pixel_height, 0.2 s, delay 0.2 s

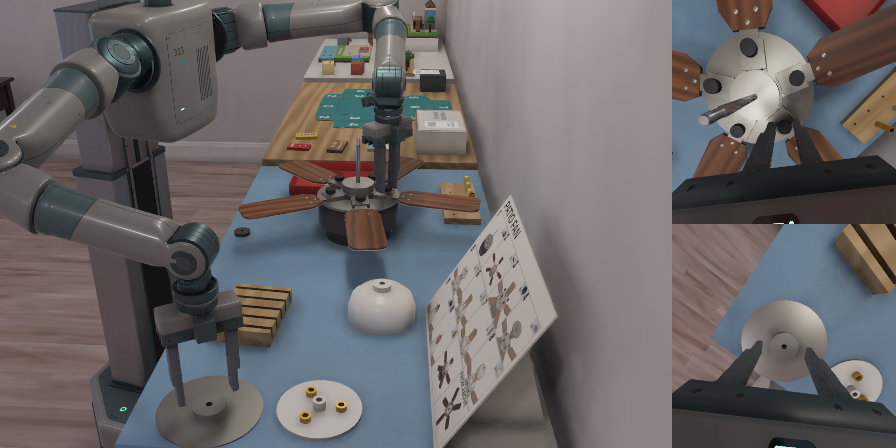R -223 726 893, 0 100 0, 91 0 42, 79. L 118 633 1555, 0 100 0, 74 0 67, 33. Base. Camera 771, -1 43 90, 100 1 0

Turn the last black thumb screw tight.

R208401018500500500500 L386184138500375500500 B500500500
